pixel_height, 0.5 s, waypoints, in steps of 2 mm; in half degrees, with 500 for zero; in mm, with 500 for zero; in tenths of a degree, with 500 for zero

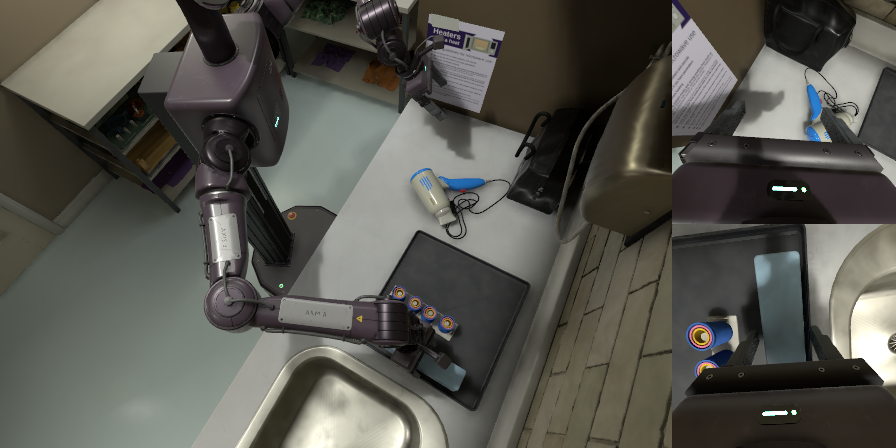R 95 966 108, 28 94 -18, -54 0 -84, 74. L 189 756 735, 64 77 -9, -15 0 -99, 110. Base. Camera 1907, -11 89 45, 99 12 0

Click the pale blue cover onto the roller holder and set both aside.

R422358469499499500466 L440097576 B500500500
